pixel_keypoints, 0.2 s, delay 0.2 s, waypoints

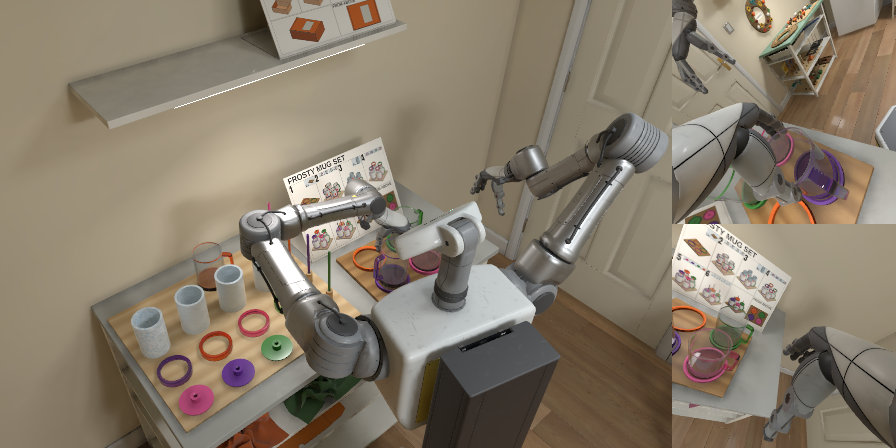R 463 -71 1720, -1 77 64, -42 -58 69, 104, tips 9 -10 133, 25 112 135, 7 113 135, -11 113 131. L 180 75 1718, 0 75 66, -100 4 -4, 83, tips 11 -3 134, 26 -102 136, 8 -102 135, -11 -46 61. Base. Camera 1320, 1 -76 -64

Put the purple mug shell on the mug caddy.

R657415500662481500637448500 L559497507543542506571541506t496473498i499509501m500516499r500500501 B500499500
